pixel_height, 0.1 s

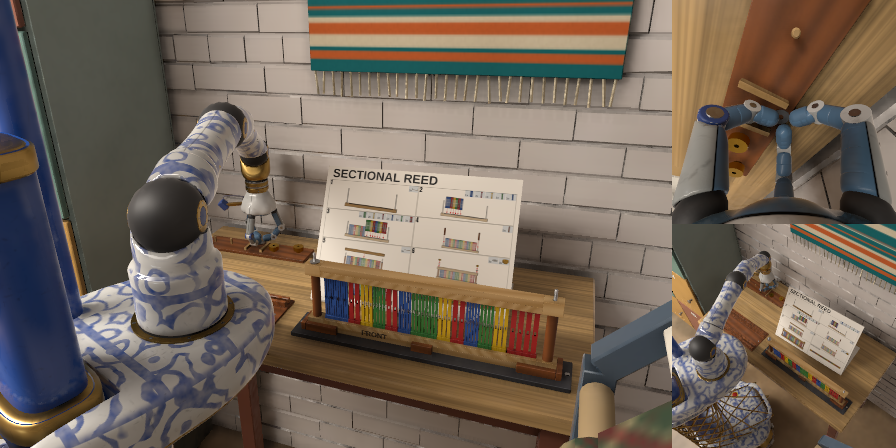R -221 656 1418, -1 100 -1, 38 1 92, 12, tips 0 -15 129, 13 8 128, -10 6 128. Base. Camera 664, -1 39 92, 100 3 0

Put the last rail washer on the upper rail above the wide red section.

R261241008500500500496t500497503i503502504m494503504 B500500500
